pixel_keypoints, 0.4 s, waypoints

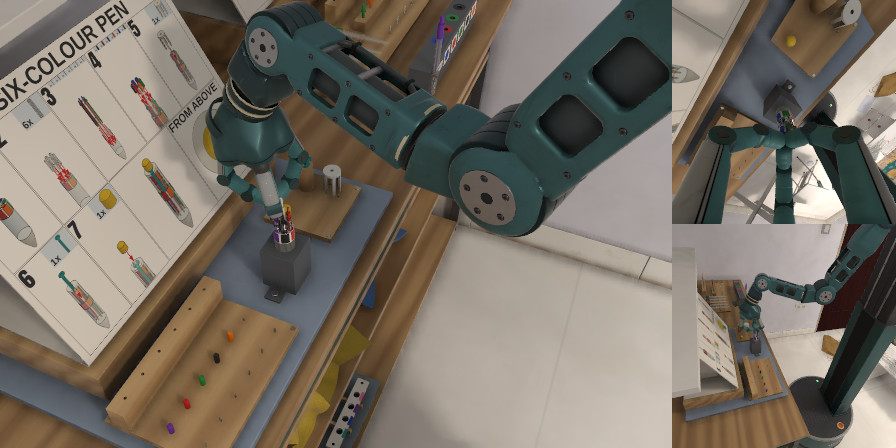R -78 -25 862, 16 71 69, 95 8 -31, 2, tips 0 -8 136, 8 5 137, -9 5 137. Base. Camera 760, 0 -69 -73

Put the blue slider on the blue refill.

R413358503430471502443473504t500504497i492496494m507496494 B500500501
